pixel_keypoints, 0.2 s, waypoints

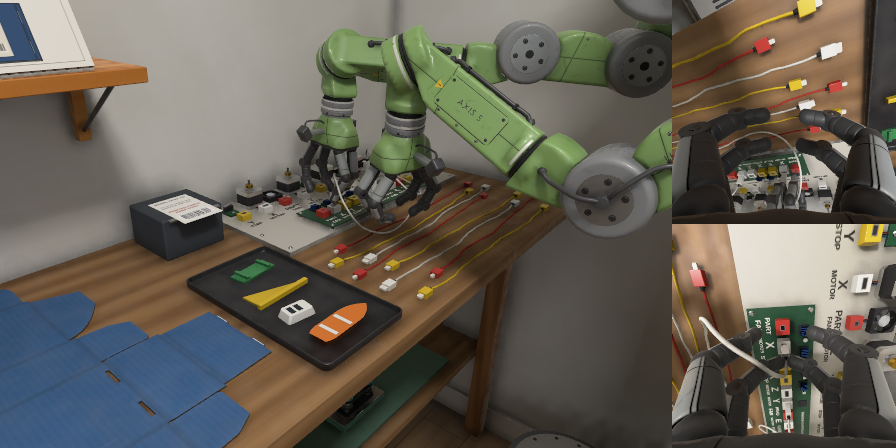R -14 -68 1001, -10 90 42, -73 -35 59, 49, tips 18 -31 147, 18 33 147, -18 10 143, -18 -6 142. L 98 -16 842, -3 83 55, -88 25 -41, 27, tips 18 22 131, 18 -22 130, -18 -21 131, -18 21 131. Base. Camera 416, 1 -91 -41

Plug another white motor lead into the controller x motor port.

R499360503t500500500i500500500m500482492r500518490 L565385500t500500500i500500500m500500500r500500500 B500500500
